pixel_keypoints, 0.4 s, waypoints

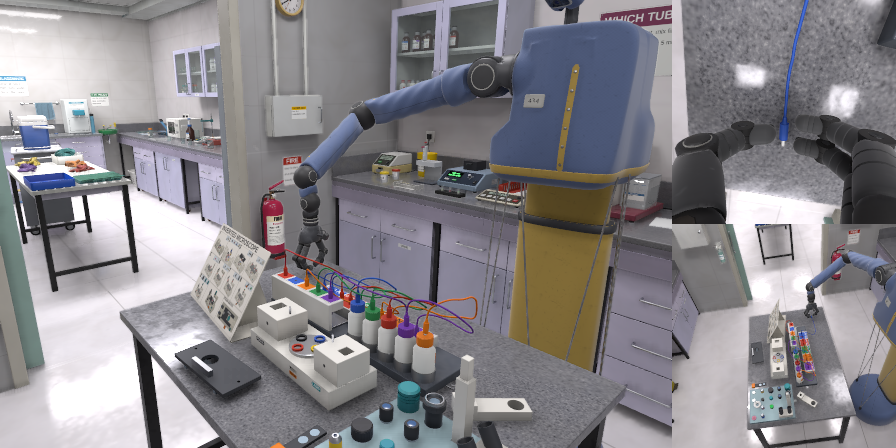R -95 171 1833, 1 96 27, -67 21 -72, 21, tips 0 -21 157, 15 22 159, -15 23 159. Base. Camera 690, -1 -96 -27

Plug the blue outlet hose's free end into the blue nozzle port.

R475531502478572500473575505t500500501i500498500m500498501 B500500500
